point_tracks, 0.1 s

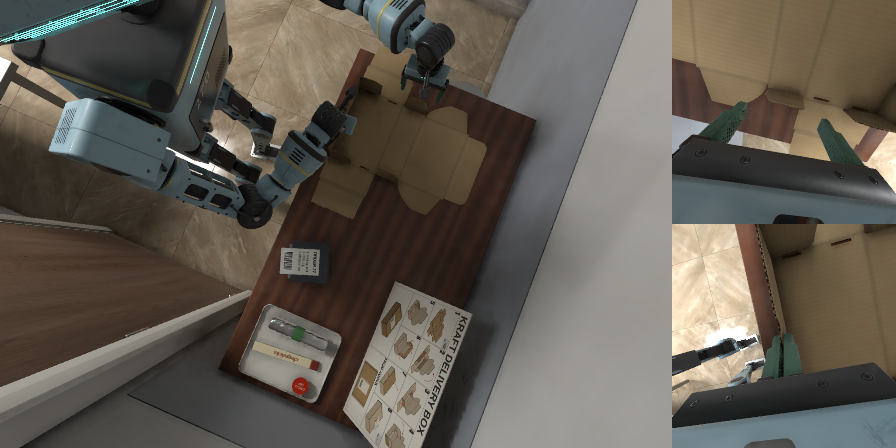R 17 -323 1096, 17 -28 95, 92 39 -4, 3. L 254 -395 1057, 8 17 98, -91 -39 14, 100. Base. Camera 1127, 0 -9 -100
0: (334.1, 118.6, 0.983)
1: (337.2, 117.1, 1.097)
2: (344.0, 119.9, 1.096)
10: (427.4, 66.1, 0.939)
11: (401.3, 83.7, 1.065)
12: (439.3, 97.3, 1.049)
base: (0.000, 0.000, 0.000)

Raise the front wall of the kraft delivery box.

0: (334.3, 118.9, 0.989)
1: (337.0, 117.4, 1.103)
2: (343.3, 120.0, 1.102)
10: (427.7, 66.1, 0.940)
11: (401.7, 83.7, 1.067)
12: (439.7, 97.2, 1.050)
